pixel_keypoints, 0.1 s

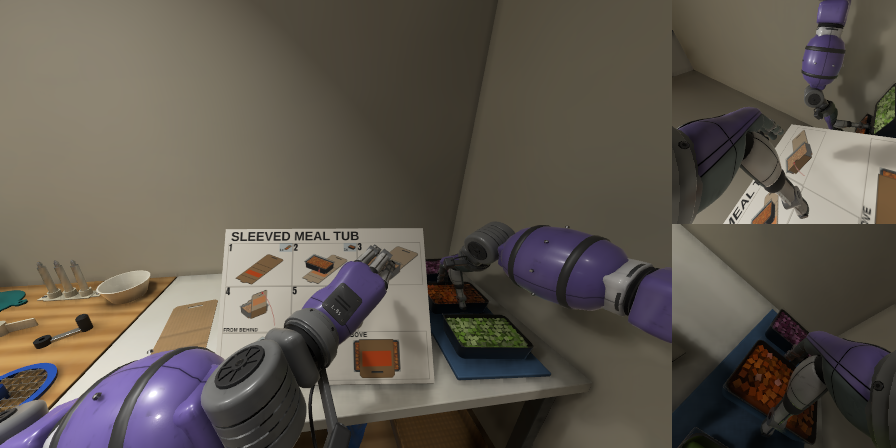R 318 185 618, 14 93 34, -4 -34 94, 93, tips 15 -7 124, 21 102 125, 4 99 126, -13 99 122. L 50 109 376, 20 15 97, -64 77 1, 96, tips 15 12 123, 21 -106 124, 4 -106 125, -13 -107 122. Base. Camera 1318, 0 -94 -34

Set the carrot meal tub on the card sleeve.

R615541500623615512604583489t501528503i500484503m500495500r500496501 L521615501 B500500500
